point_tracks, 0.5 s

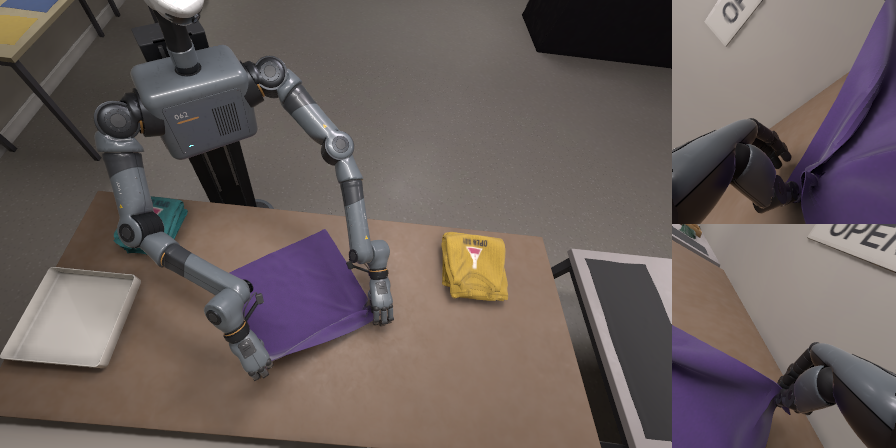R -196 391 878, 6 65 76, 57 60 -56, 0, tips 16 43 124, 24 53 126, 6 50 126, -13 48 121. L 134 308 1058, 0 80 60, -18 -59 79, 29, tips 17 -25 123, 26 -70 125, 6 -70 125, -15 -70 121. Base. Camera 1085, 7 -49 -87
0: (253.7, 348.3, 0.787)
1: (263.0, 360.2, 0.883)
2: (266.2, 366.3, 0.872)
3: (0.016, 0.043, 0.124)
4: (0.024, 0.053, 0.126)
5: (0.006, 0.050, 0.126)
6: (-0.013, 0.048, 0.121)
10: (377.5, 290.6, 0.986)
11: (372.8, 308.7, 1.077)
12: (376.8, 320.6, 1.039)
13: (0.017, -0.025, 0.123)
14: (0.026, -0.070, 0.125)
15: (0.006, -0.070, 0.125)
16: (-0.015, -0.070, 0.121)
base: (0.000, 0.000, 0.000)

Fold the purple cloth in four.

0: (253.9, 348.5, 0.787)
1: (263.2, 360.3, 0.883)
2: (266.4, 366.4, 0.872)
3: (0.021, 0.074, 0.109)
4: (0.022, 0.034, 0.117)
5: (0.006, 0.039, 0.120)
10: (377.6, 287.9, 0.971)
11: (372.2, 303.9, 1.070)
12: (375.1, 318.8, 1.024)
13: (0.015, -0.017, 0.124)
14: (0.026, -0.072, 0.125)
15: (0.006, -0.072, 0.125)
16: (-0.015, -0.073, 0.121)
